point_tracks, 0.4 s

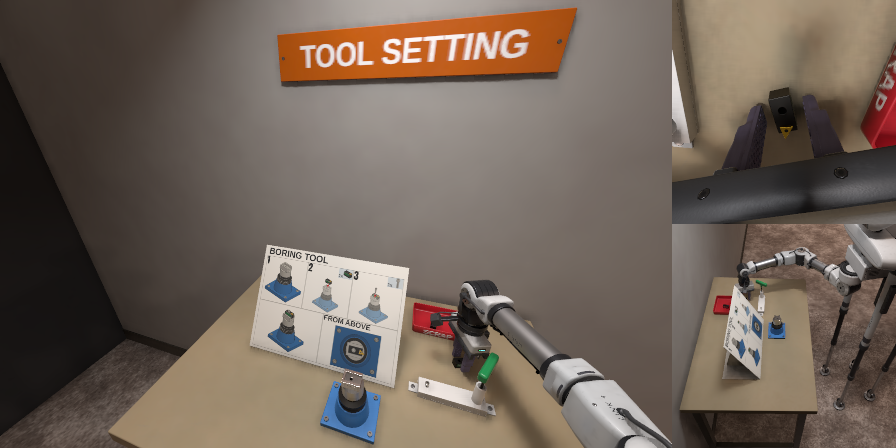R 340 369 689, 1 91 41, -6 -41 91, 36. Base. Camera 640, 0 -91 -41
0: (469.3, 326.1, 0.640)
1: (465.3, 368.4, 0.664)
2: (455.0, 350.0, 0.715)
base: (0.000, 0.000, 0.000)

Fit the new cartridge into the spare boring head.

0: (469.4, 326.2, 0.640)
1: (462.0, 362.3, 0.680)
2: (458.3, 355.6, 0.698)
